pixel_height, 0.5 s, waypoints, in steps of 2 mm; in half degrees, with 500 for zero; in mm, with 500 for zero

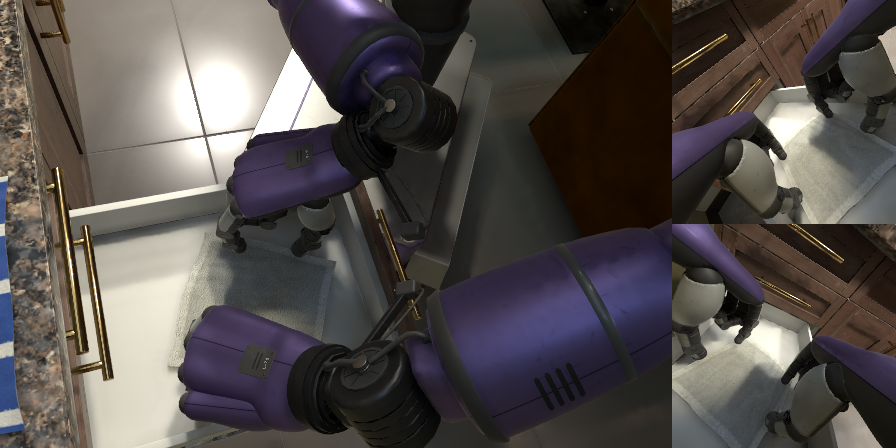R 52 843 355, 0 99 -11, -100 0 -2, 43, tips 27 34 217, 26 130 219, 11 76 130, -17 70 115, -38 68 104. L 23 842 167, 2 100 5, 95 0 -32, 44, tips 26 -33 217, 26 -131 219, 10 -76 130, -17 -71 115, -37 -69 104. Camera 1373, 17 89 42, 98 -19 0

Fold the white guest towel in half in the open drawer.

R267249252500499500501t500500500i499500500m500500500r499500500l500500500 L242364253500500500499t500500501i499501500m500500500r500500500l501500499
